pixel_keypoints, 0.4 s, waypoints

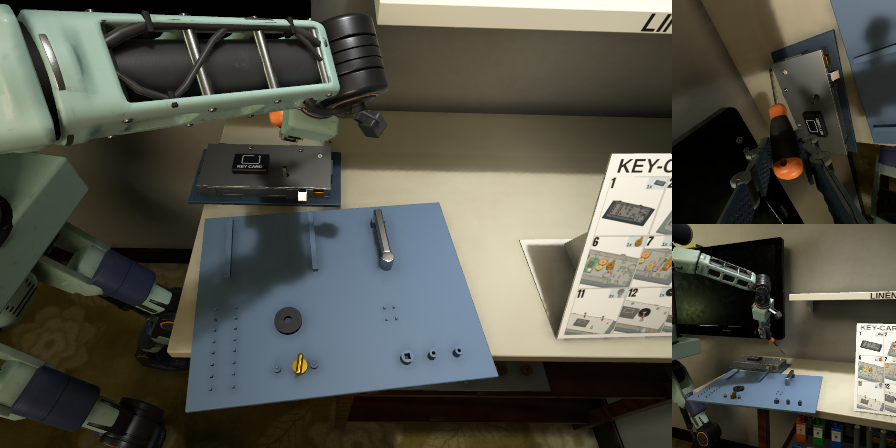R -72 -167 626, -29 -8 95, -14 99 4, 32. Base. Camera 613, 3 -59 -81

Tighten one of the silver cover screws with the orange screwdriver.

R423224539414262534405272523 B500500500
